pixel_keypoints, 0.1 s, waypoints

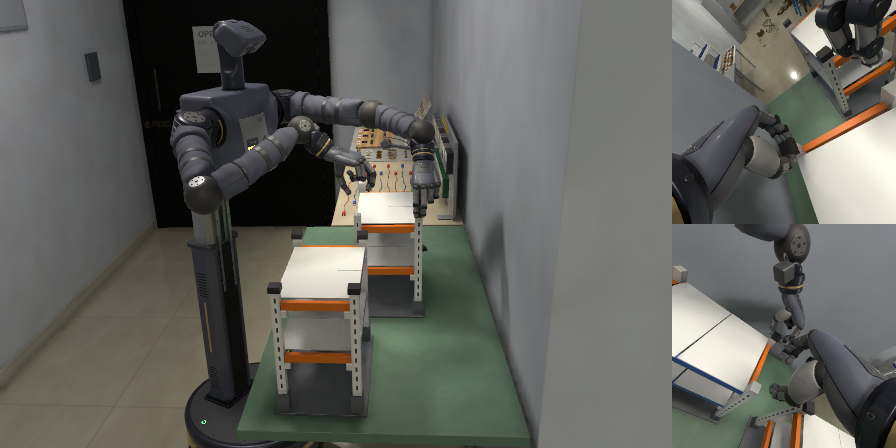R 60 -98 1656, 25 90 34, 96 -21 -16, 40, tips 15 19 125, 24 74 125, 6 74 125, -10 40 66, -21 39 60. L 229 -37 1672, 4 93 35, 5 -36 93, 22, tips 16 -28 124, 24 -65 125, 6 -65 125, -10 -43 56, -22 -42 51. Base. Camera 903, -4 -93 -36

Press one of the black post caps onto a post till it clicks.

R510383500509450501532440500t499499500i500500500m500500501r500500499l499500499 L582417500581478496582483505t506451472i496526489m499524488r500500501l501502502 B500500501
